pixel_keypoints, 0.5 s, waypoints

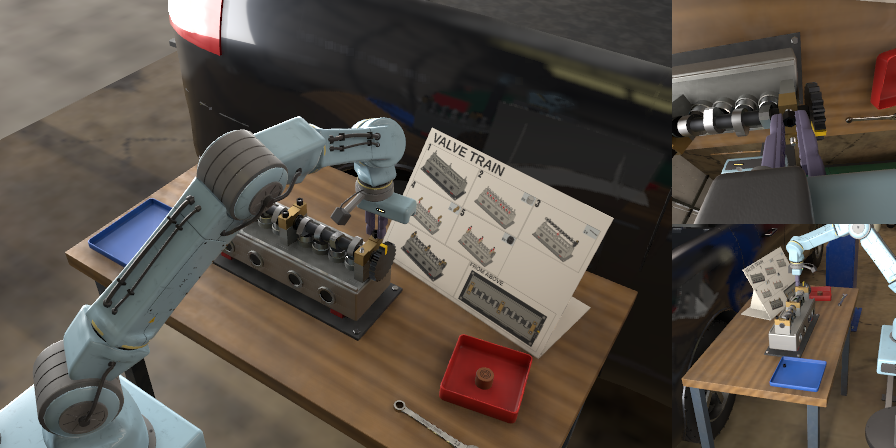R 71 9 1290, 1 77 64, 86 32 -40, 12. Base. Camera 1030, 0 -77 -64

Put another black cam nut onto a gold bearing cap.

R541428503539499504538509502 B500501500
